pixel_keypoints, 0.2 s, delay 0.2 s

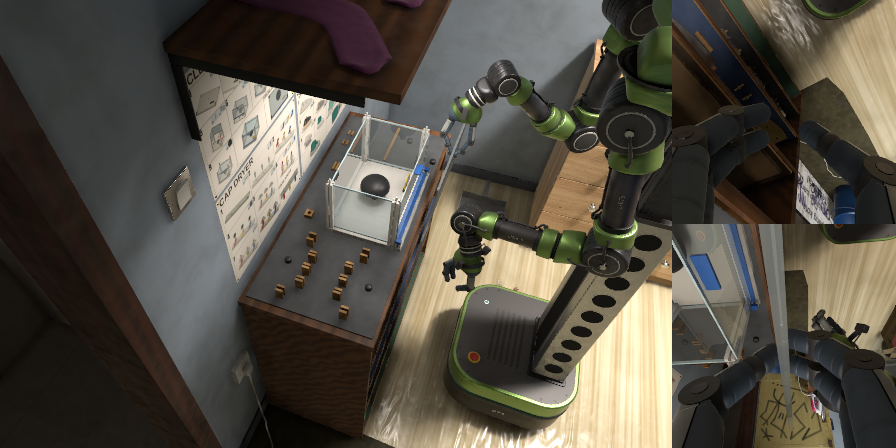R 340 -212 1464, -18 87 46, 93 30 -21, 0, tips 0 -9 145, 12 8 147, -12 8 146. L 355 172 1518, -15 60 79, 49 73 -47, 22, tips 0 21 145, 12 -19 146, -12 -19 146. Base. Camera 2105, 0 -65 -76

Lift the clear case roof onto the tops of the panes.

R628329497612388498622391497t500522488i500480489m500481491 L631553499620592501614579498t500500500i500500500m500500500 B500482500
